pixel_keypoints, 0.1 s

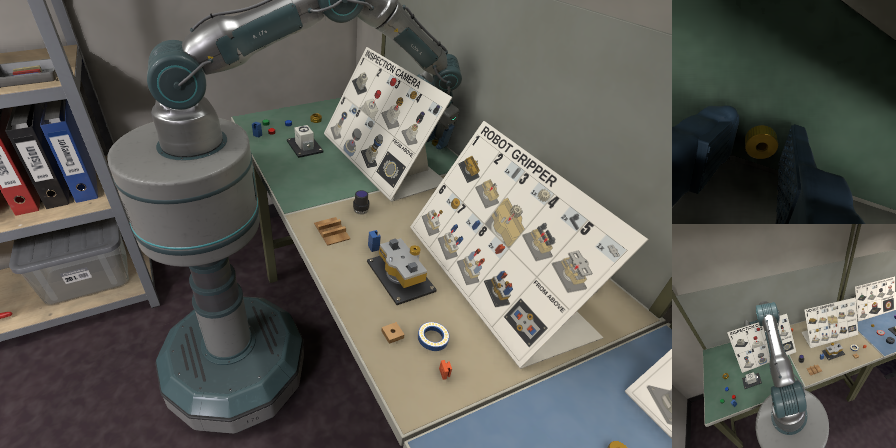R 306 -275 1412, 2 54 84, -62 -65 44, 32. Base. Camera 706, 0 -77 -63

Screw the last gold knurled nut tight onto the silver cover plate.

R601330503600380502588366502 B500500500
